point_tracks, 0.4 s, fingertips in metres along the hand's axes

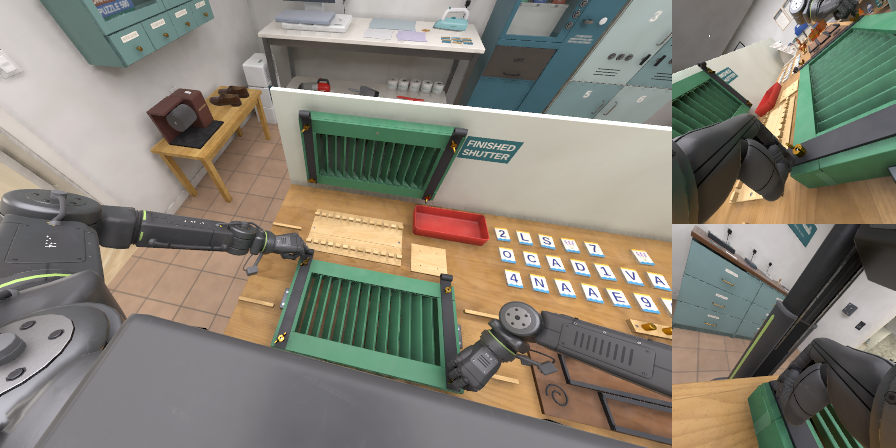R 285 366 511, -14 75 64, -81 28 -51, 0, tips 18 37 68, 15 38 104, 5 36 62, -8 34 56, -19 32 50. L -107 104 694, 25 50 83, -95 31 10, 0, tips 18 -37 68, 14 -40 105, 5 -37 62, -9 -34 56, -19 -32 50. Base. Camera 689, 0 -57 -82
0: (490.8, 365.4, 0.434)
1: (462.2, 380.8, 0.516)
2: (457.6, 386.5, 0.506)
3 thumb: (0.018, 0.037, 0.068)
4 index: (0.015, 0.038, 0.104)
5 middle: (0.005, 0.036, 0.062)
6 ring: (-0.008, 0.034, 0.056)
7 little: (-0.019, 0.032, 0.050)
10: (283.6, 239.4, 0.595)
11: (297.5, 257.4, 0.695)
12: (303.5, 255.5, 0.694)
13 thumb: (0.018, -0.037, 0.068)
14 index: (0.014, -0.040, 0.105)
15 middle: (0.005, -0.037, 0.062)
16 ring: (-0.009, -0.034, 0.056)
17 little: (-0.019, -0.032, 0.050)
base: (0.000, 0.000, 0.000)

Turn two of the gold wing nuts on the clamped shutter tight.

0: (484.7, 368.2, 0.431)
1: (457.3, 383.3, 0.513)
2: (452.7, 389.3, 0.503)
3 thumb: (0.019, 0.037, 0.068)
6 ring: (-0.009, 0.033, 0.056)
7 little: (-0.019, 0.032, 0.051)
10: (285.7, 240.7, 0.591)
11: (298.9, 257.2, 0.695)
12: (304.5, 254.1, 0.695)
15 middle: (0.005, -0.037, 0.063)
17 little: (-0.019, -0.032, 0.051)
